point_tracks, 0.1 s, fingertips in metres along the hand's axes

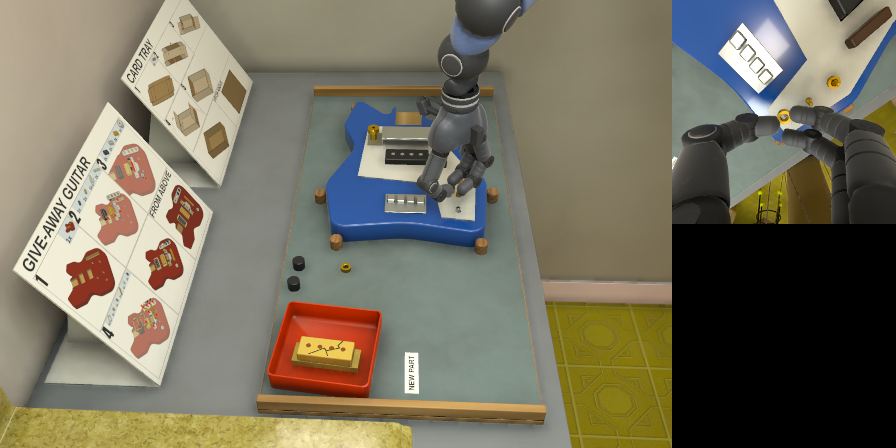R 205 -58 1266, 5 75 66, 78 -44 44, 6, tips 0 -16 159, 15 15 161, -15 8 159. Base. Camera 911, -5 -74 -67
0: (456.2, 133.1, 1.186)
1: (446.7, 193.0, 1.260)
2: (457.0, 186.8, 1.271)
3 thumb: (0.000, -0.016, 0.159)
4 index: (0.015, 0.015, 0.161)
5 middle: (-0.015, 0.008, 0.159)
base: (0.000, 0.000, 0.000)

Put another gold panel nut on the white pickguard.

0: (467.9, 127.5, 1.199)
1: (459.4, 186.7, 1.273)
2: (466.5, 181.4, 1.283)
3 thumb: (0.000, -0.012, 0.156)
4 index: (0.015, 0.009, 0.159)
5 middle: (-0.015, 0.009, 0.159)
